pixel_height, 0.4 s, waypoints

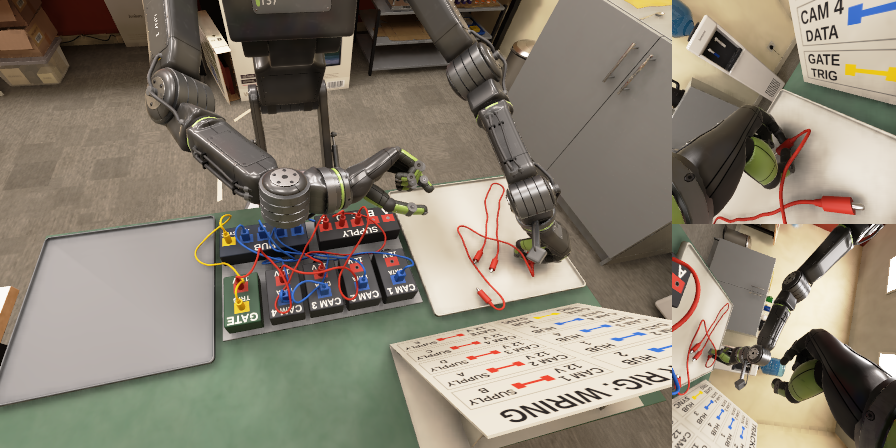R 157 384 318, 92 31 -25, 33 -22 92, 13, tips 15 27 124, 15 67 125, 6 43 74, -10 41 66, -22 39 59. L 476 621 342, 2 100 9, -97 0 22, 1, tips 18 -33 107, 18 -55 109, 6 -44 66, -10 -40 59, -22 -40 54. Base. Camera 625, 4 82 56, 100 -5 0

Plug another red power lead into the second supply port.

R421196242500500500499t500500500i500500500m500500500r500500500l500500500 L533254017500528500499t500496497i502509495m500500497r500499498l500499499 B500501500
